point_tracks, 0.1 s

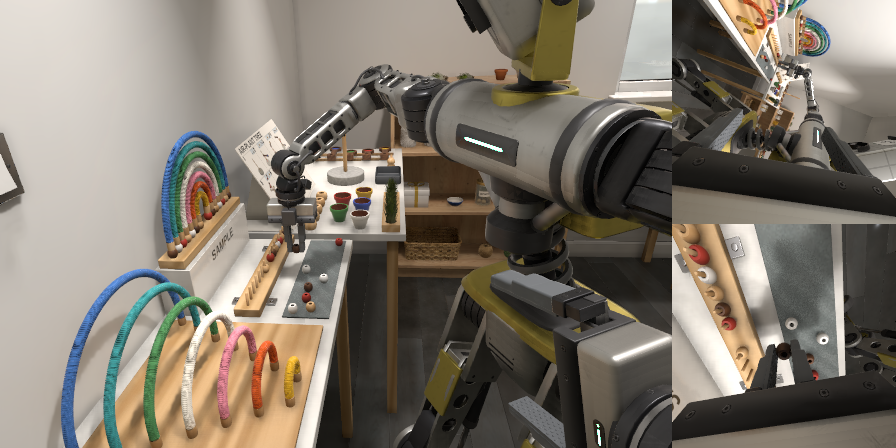R -98 55 1091, 5 91 42, 99 0 -13, 20. L 154 105 373, -26 -15 96, -20 -96 -20, 110. Base. Camera 587, -5 -91 -42
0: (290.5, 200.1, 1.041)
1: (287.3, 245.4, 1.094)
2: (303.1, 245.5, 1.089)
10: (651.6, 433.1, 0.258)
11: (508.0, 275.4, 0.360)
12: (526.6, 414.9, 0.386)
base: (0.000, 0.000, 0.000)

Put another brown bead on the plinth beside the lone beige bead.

0: (269.8, 203.5, 1.028)
1: (268.6, 249.2, 1.080)
2: (282.1, 249.3, 1.076)
10: (651.9, 433.3, 0.258)
11: (508.1, 275.6, 0.360)
12: (526.9, 415.0, 0.386)
